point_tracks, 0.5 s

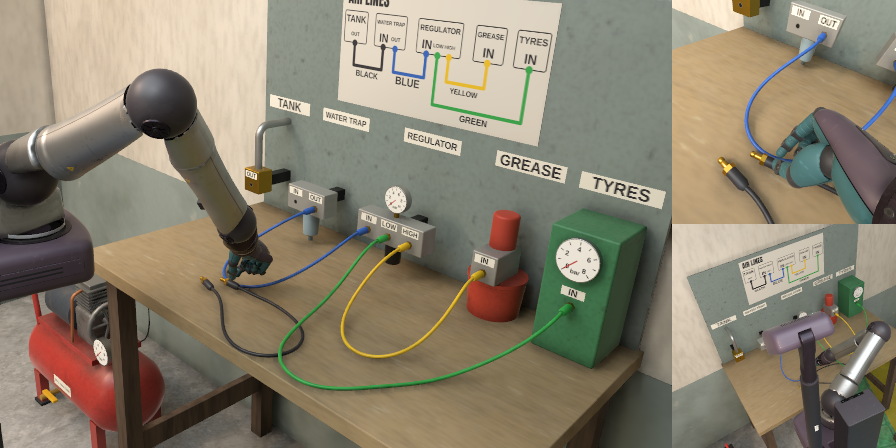R -220 109 1467, -40 74 54, 56 -28 78, 0, tips 15 38 124, 16 56 125, 7 44 74, -10 40 66, -22 39 59. Base. Camera 684, 6 -93 -36
0: (253.5, 233.0, 1.401)
1: (232.1, 274.2, 1.459)
2: (238.2, 271.2, 1.474)
3: (0.015, 0.038, 0.124)
4: (0.016, 0.056, 0.125)
5: (0.007, 0.044, 0.074)
6: (-0.010, 0.040, 0.066)
7: (-0.022, 0.039, 0.059)
base: (0.000, 0.000, 0.000)

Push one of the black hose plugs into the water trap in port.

0: (253.3, 233.0, 1.403)
1: (231.9, 274.2, 1.460)
2: (238.0, 271.2, 1.476)
5: (0.006, 0.043, 0.073)
7: (-0.021, 0.039, 0.059)
